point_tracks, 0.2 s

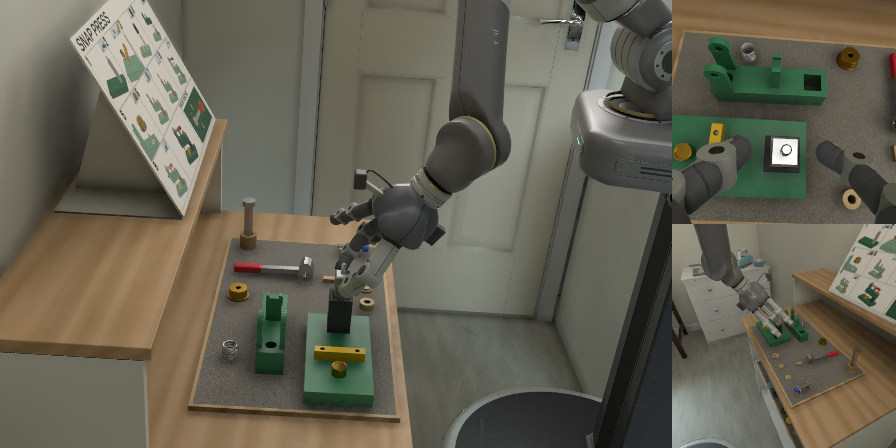R 17 76 1276, -63 67 38, 0 -49 87, 53, tips 0 -39 176, 30 125 157, 0 37 178, -30 123 158. Camera 1546, 7 -88 -46
0: (398.1, 219.5, 1.230)
1: (346.4, 285.7, 1.244)
2: (345.9, 259.8, 1.308)
3: (0.000, -0.039, 0.176)
4: (0.030, 0.125, 0.157)
5: (0.000, 0.037, 0.178)
6: (-0.030, 0.123, 0.158)

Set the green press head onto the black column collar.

0: (400.4, 199.5, 1.215)
1: (348.1, 266.9, 1.228)
2: (347.5, 241.4, 1.293)
4: (0.030, 0.124, 0.158)
6: (-0.030, 0.124, 0.157)
